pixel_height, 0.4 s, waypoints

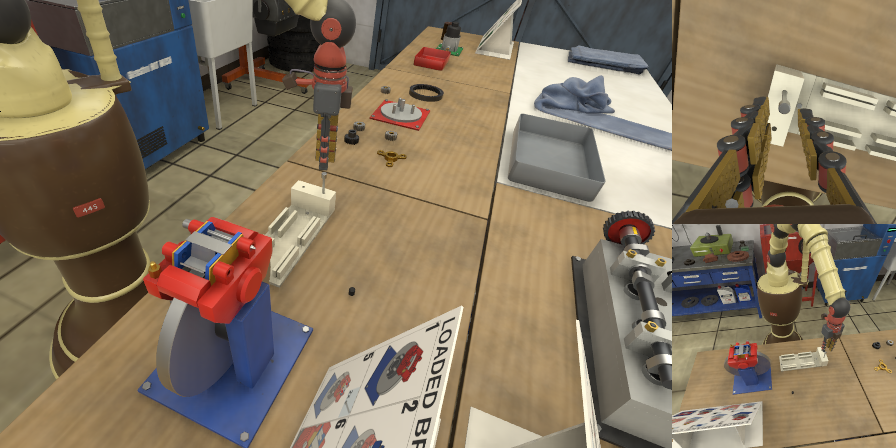R 6 446 750, 0 100 0, -9 0 -100, 26. Base. Camera 605, 4 65 76, 100 -7 0

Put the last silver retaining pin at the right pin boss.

R323169127500500500500 B500500500
